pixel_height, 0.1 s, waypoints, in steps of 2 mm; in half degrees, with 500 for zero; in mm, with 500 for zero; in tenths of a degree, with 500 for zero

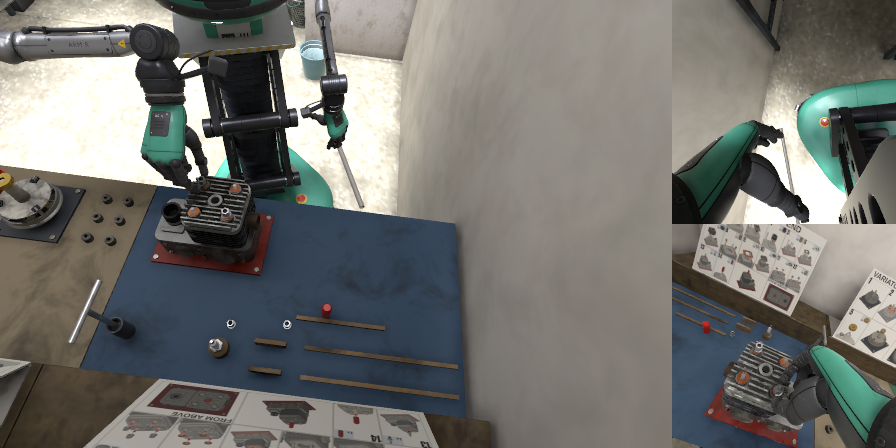R -216 554 393, 22 98 -5, -20 0 -98, 11, tips 15 28 124, 15 65 125, 6 44 71, -10 42 63, -22 40 59. L 6 886 834, -40 76 52, -57 -65 51, 96, tips 15 12 123, 21 -106 124, 4 -106 125, -13 -107 122, -28 -104 102. Base. Camera 1522, 5 87 48, 100 -6 0

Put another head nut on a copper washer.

R198176486500500500499t500501500i500499500m500500502r500500501l501499501 L320130317499500500500 B500500500
